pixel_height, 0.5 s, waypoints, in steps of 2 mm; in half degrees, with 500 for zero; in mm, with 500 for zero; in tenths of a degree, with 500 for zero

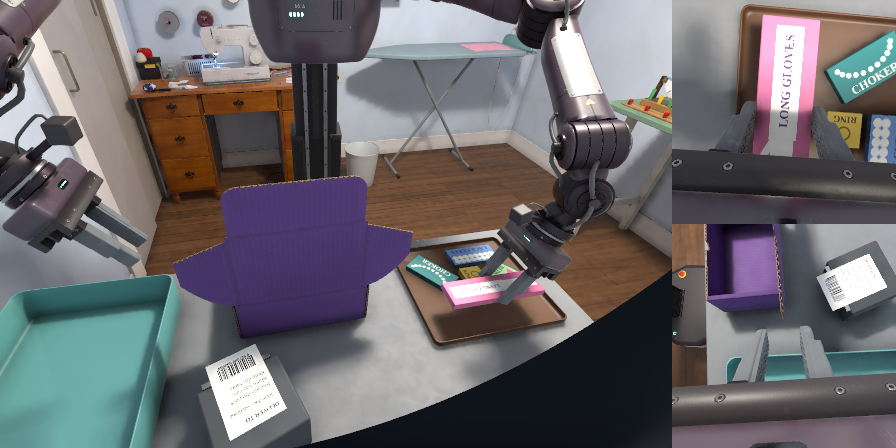R -268 311 356, 56 82 12, 21 0 -98, 30. L 301 479 450, -42 90 -9, -20 0 98, 53. Base. Camera 1371, 1 60 80, 100 -1 0

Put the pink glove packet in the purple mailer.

R131245530500500500500 L409234479500497501489 B500500500
